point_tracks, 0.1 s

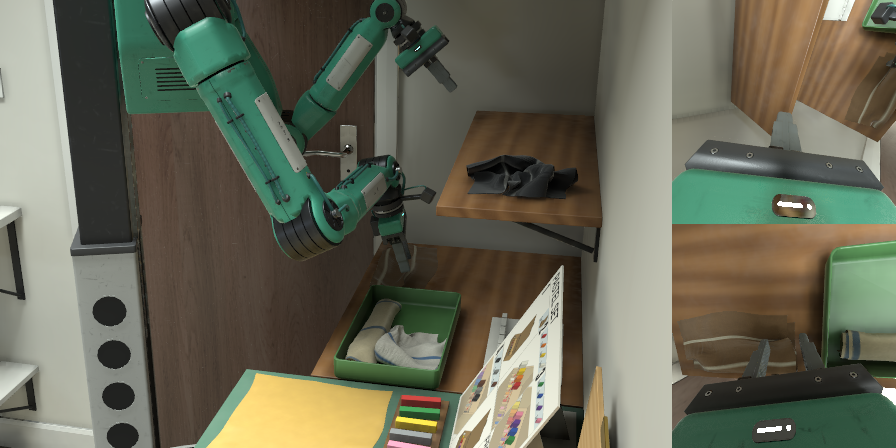R 147 77 1930, 29 87 41, -10 45 -89, 44. L 246 -298 1942, 65 75 12, -74 59 34, 0. Base. Camera 1629, -1 -94 -35
0: (388.8, 210.3, 1.882)
1: (404.4, 252.1, 1.959)
2: (403.4, 266.6, 1.902)
10: (413.9, 41.3, 1.927)
11: (445.9, 87.5, 1.945)
12: (453.2, 81.5, 1.938)
base: (0.000, 0.000, 0.000)

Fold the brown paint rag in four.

0: (388.6, 210.3, 1.881)
1: (404.2, 252.0, 1.959)
2: (403.2, 266.5, 1.902)
10: (419.9, 36.4, 1.919)
11: (452.5, 82.6, 1.937)
12: (461.0, 75.4, 1.928)
